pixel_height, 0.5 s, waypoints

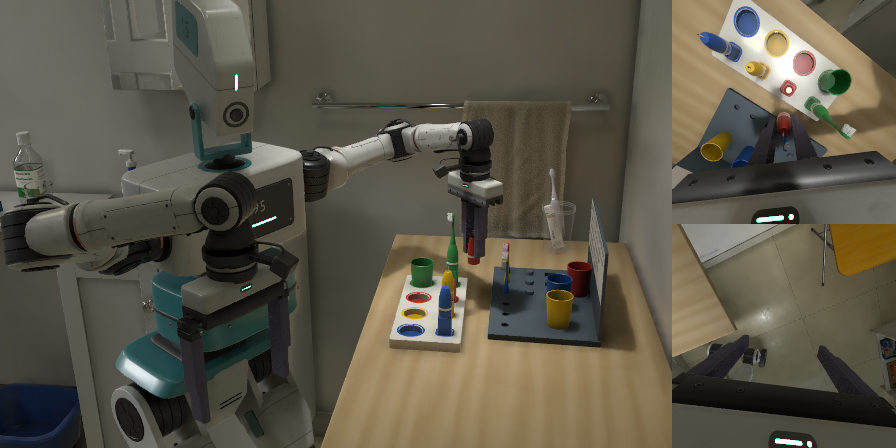R -143 566 915, 0 100 0, -67 0 -74, 128. L 278 679 1632, 1 100 1, -50 0 87, 26. Base. Camera 816, -1 35 94, 100 4 0

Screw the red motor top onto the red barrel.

R241387250500500500500 L450259117499482502495 B500500500
